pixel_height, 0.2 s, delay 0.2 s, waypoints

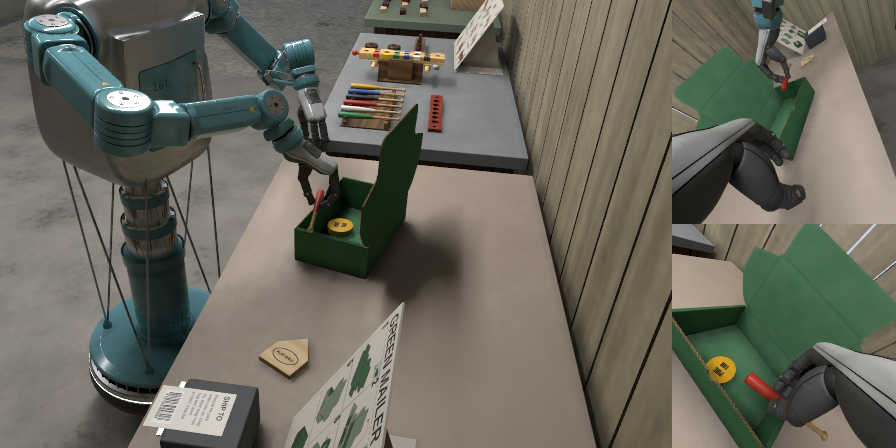R -18 643 1121, 0 100 0, 98 0 -20, 10, tips 15 33 124, 21 57 125, 4 57 125. L -43 646 1401, 0 100 1, -48 -1 88, 40, tips 15 -19 124, 21 -75 126, 4 -74 125. Base. Camera 777, 1 53 85, 100 -3 0

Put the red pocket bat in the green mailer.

R350186127500482499490t500506498i500497499m500498499 L311144130500501501499t500500500i501500500m500500500 B500500500
